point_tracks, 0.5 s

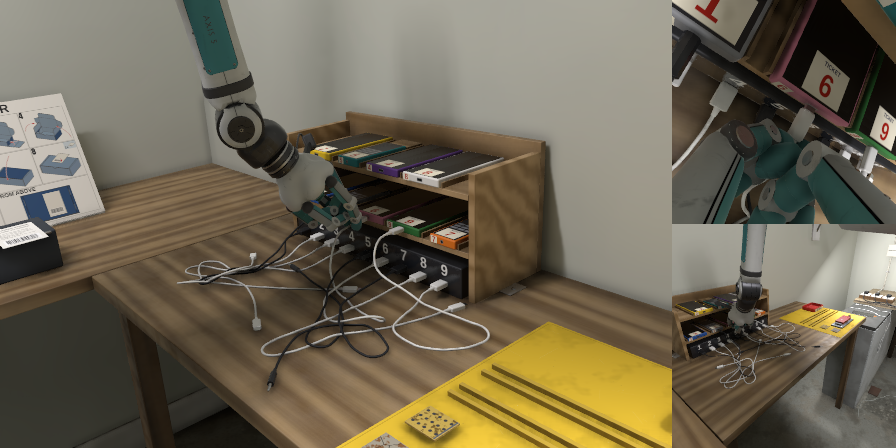R 20 -4 1105, 66 60 45, 34 30 -89, 3, tips 0 -2 141, -21 7 90, 4 14 148, 11 3 116, 9 -8 115. Base. Camera 459, -7 -94 -34
0: (298.1, 175.8, 1.050)
1: (344.8, 218.9, 1.115)
2: (349.6, 222.9, 1.094)
3: (0.000, -0.002, 0.141)
4: (-0.021, 0.007, 0.090)
5: (0.004, 0.014, 0.148)
6: (0.011, 0.003, 0.116)
7: (0.009, -0.008, 0.115)
base: (0.000, 0.000, 0.000)

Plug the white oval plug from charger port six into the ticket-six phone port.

0: (299.3, 176.3, 1.057)
1: (347.7, 218.8, 1.117)
2: (352.0, 221.8, 1.099)
3: (0.000, -0.003, 0.141)
4: (-0.020, 0.006, 0.093)
5: (0.007, 0.008, 0.146)
6: (0.010, -0.003, 0.111)
7: (0.011, -0.002, 0.109)
